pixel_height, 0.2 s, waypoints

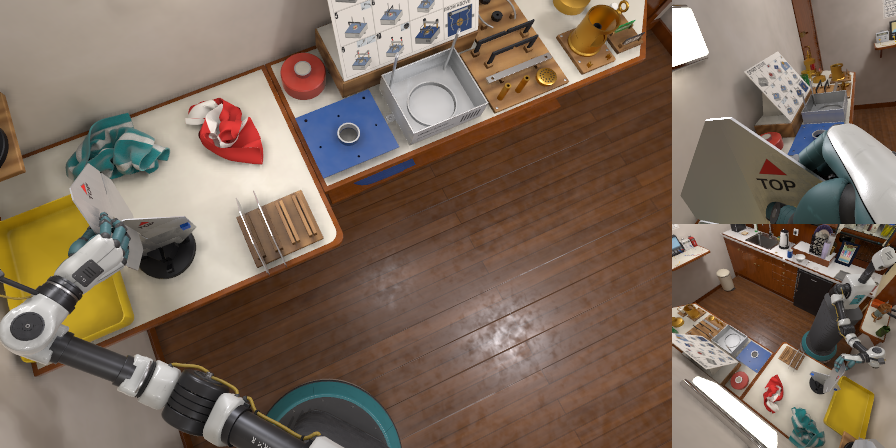R -436 793 234, -21 57 80, 91 -18 37, 0, tips 16 40 124, 22 52 126, 3 51 125, -12 50 121, -27 49 108. Base. Camera 1133, 0 96 28, 100 0 0

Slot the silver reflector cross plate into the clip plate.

R106223325500501500500t501526488i497480490m501496498r500499499l500499500 B499500500
